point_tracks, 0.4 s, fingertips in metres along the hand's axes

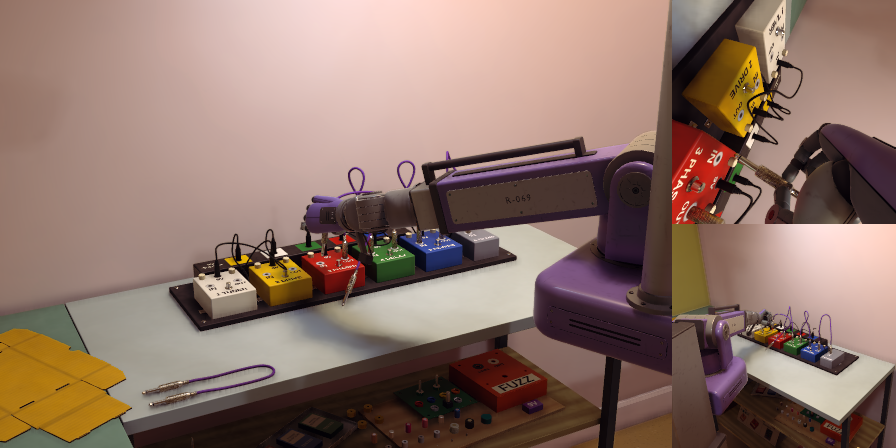R -21 8 1890, 9 10 99, -99 -5 9, 0, tips 19 37 104, 19 58 103, 7 32 69, -8 29 64, -17 31 56. Base. Camera 797, -2 -94 -34
0: (319.4, 220.5, 1.771)
1: (329.9, 226.8, 1.889)
2: (320.6, 226.3, 1.891)
3 thumb: (0.019, 0.037, 0.104)
4 index: (0.019, 0.058, 0.103)
5 middle: (0.007, 0.032, 0.069)
6 ring: (-0.008, 0.029, 0.064)
7 little: (-0.017, 0.031, 0.056)
base: (0.000, 0.000, 0.000)

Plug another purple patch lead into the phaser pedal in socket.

0: (313.4, 226.5, 1.799)
1: (324.0, 226.8, 1.917)
2: (314.5, 226.8, 1.919)
3 thumb: (0.019, 0.045, 0.098)
4 index: (0.020, 0.050, 0.100)
6 ring: (-0.008, 0.029, 0.063)
7 little: (-0.016, 0.031, 0.057)
